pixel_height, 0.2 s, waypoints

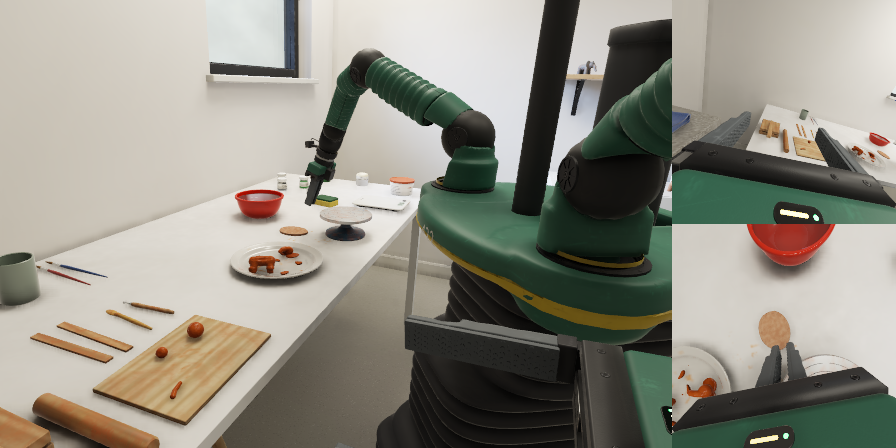R -77 380 1396, -29 94 16, 47 0 88, 12. L 40 173 209, -90 7 43, 43 -7 90, 110. Base. Camera 496, 1 31 95, 100 -2 0

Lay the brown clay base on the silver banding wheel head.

R307204101500500501536 L395389324 B500501501
